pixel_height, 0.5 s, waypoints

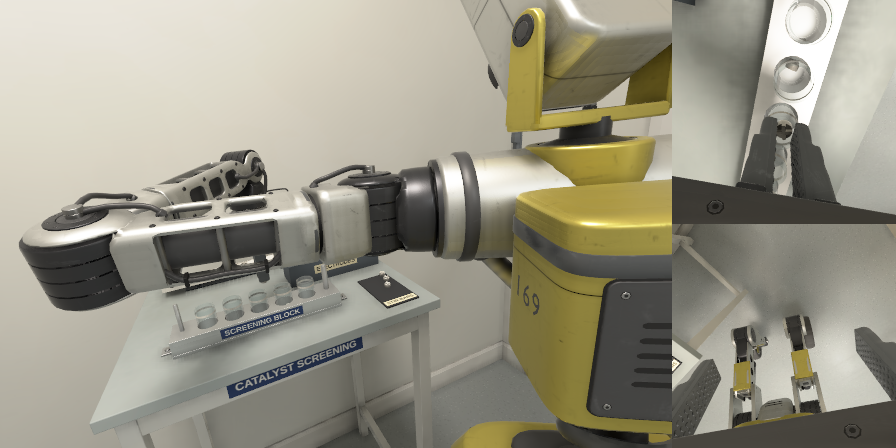R 434 67 637, 0 100 0, 99 0 -17, 110. L -174 240 550, 0 100 0, 38 0 -92, 13. Base. Camera 346, -3 27 96, 99 11 0

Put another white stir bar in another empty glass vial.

R548147279 L255285083500500501499 B500500500
